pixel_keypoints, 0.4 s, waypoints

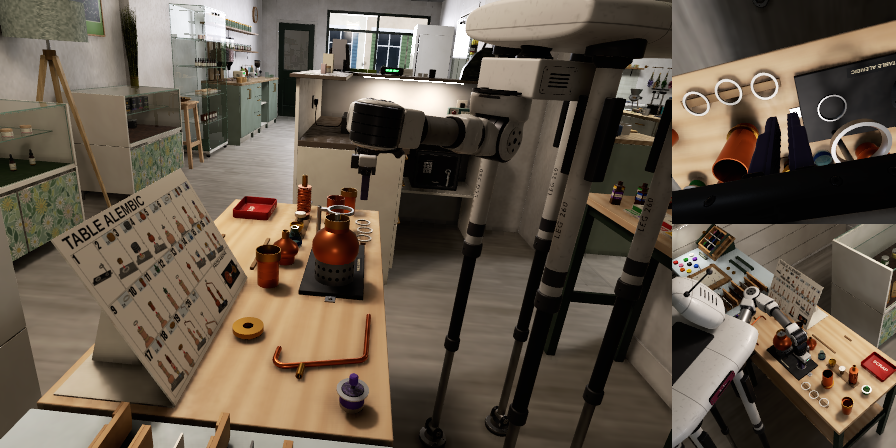R 81 -84 1245, -7 94 35, -7 34 -94, 10. Base. Camera 511, 6 -93 -35

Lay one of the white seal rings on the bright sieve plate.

R531431547528486549528492544 B500500500
